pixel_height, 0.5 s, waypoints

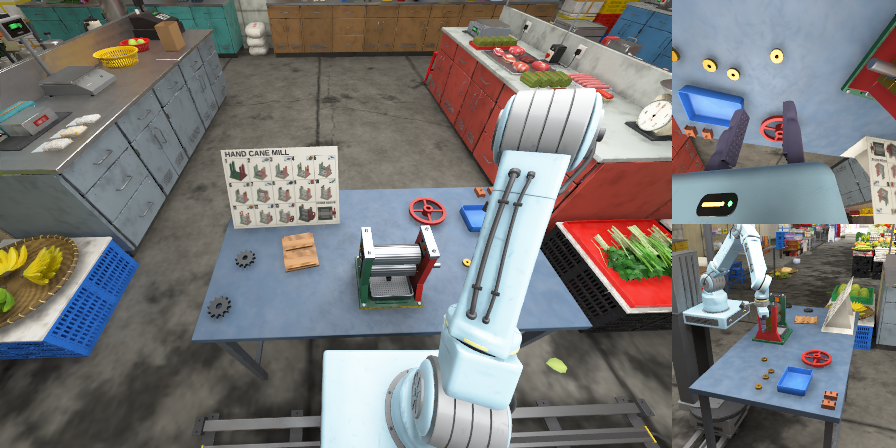R 450 579 472, 0 100 -1, -86 -1 -51, 42. Base. Head 0 49. Camera 779, 0 76 65, 100 0 0

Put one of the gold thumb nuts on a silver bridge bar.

R524234120501446500499 B500500500
